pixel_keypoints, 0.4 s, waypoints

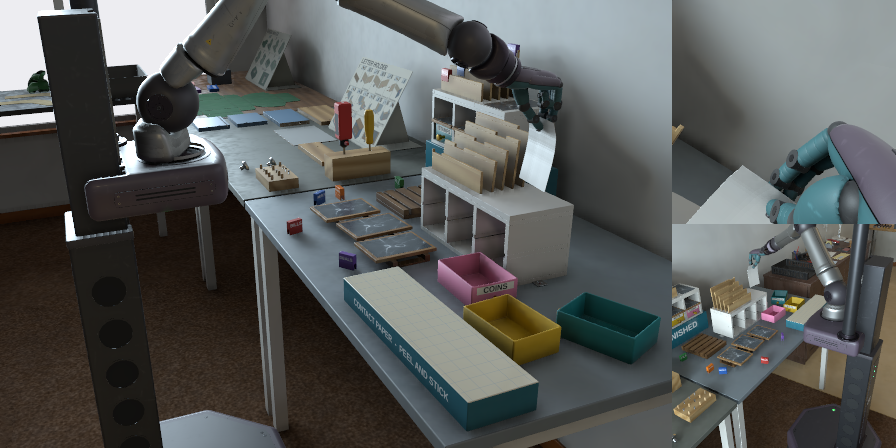R 392 -193 1308, 33 83 45, 88 -44 17, 0, tips 15 40 124, 24 51 125, 7 50 125, -10 43 56, -22 42 51. Base. Camera 630, -3 -93 -36

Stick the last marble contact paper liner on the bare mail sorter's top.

R689261537698349534707342534t501511496i499496499m499493496r500501500l501500500
